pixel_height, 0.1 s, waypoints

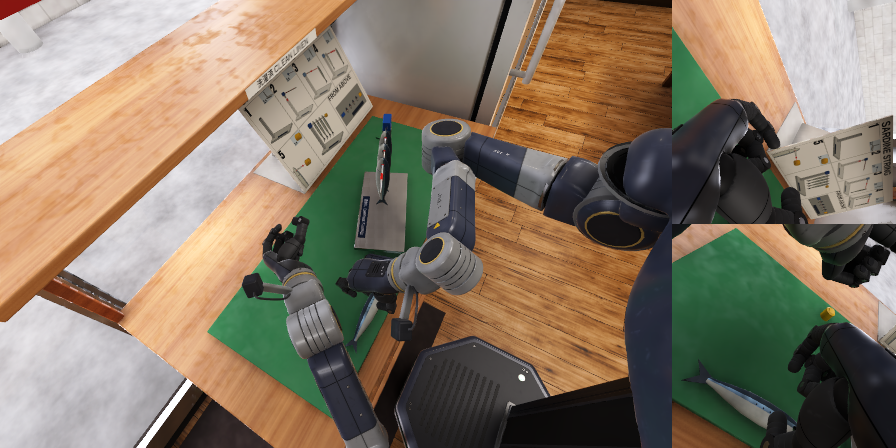R -3 617 228, -4 100 -6, -89 -1 45, 26, tips 16 19 106, 16 75 108, 7 43 74, -10 41 66, -21 39 60. L -147 506 359, 14 -10 98, 77 -62 -18, 26, tips 16 -18 106, 16 -75 108, 6 -44 74, -10 -40 66, -21 -39 60. Base. Camera 695, -9 83 56, 99 10 0

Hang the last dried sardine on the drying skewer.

R366304073500504499501t500500500i500500500m500500500r500500500l500500500 L288219188501500501501t500500500i500499500m500500500r500500500l501499499 B500500500
